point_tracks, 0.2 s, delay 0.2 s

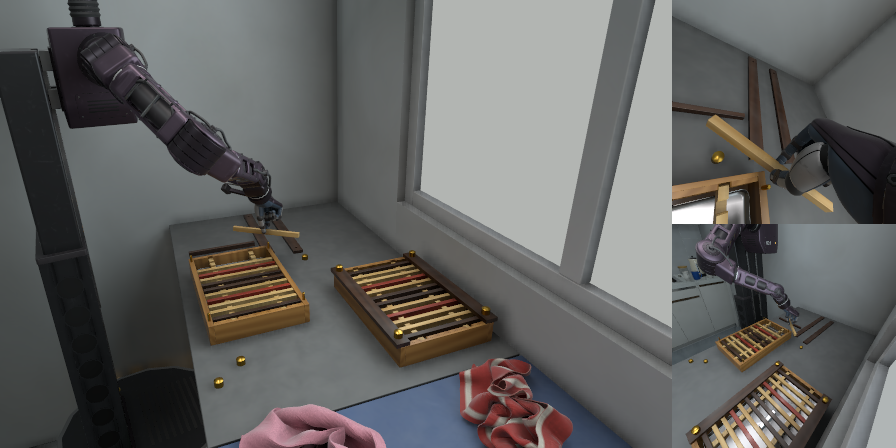R -199 13 1314, -2 95 31, 31 -29 90, 1, tips 12 29 104, 14 48 105, 6 37 55, -8 34 50, -17 32 45. Base. Camera 614, -1 -92 -38
0: (263.3, 186.4, 1.276)
1: (262.9, 228.8, 1.305)
2: (266.2, 226.6, 1.323)
3: (0.012, 0.029, 0.104)
4: (0.014, 0.048, 0.105)
5: (0.006, 0.037, 0.055)
6: (-0.008, 0.034, 0.050)
7: (-0.017, 0.032, 0.045)
base: (0.000, 0.000, 0.000)

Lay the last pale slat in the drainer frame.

0: (247.1, 191.2, 1.239)
1: (249.0, 234.8, 1.267)
2: (250.4, 232.4, 1.286)
3: (0.014, 0.040, 0.100)
4: (0.015, 0.037, 0.101)
7: (-0.017, 0.032, 0.046)
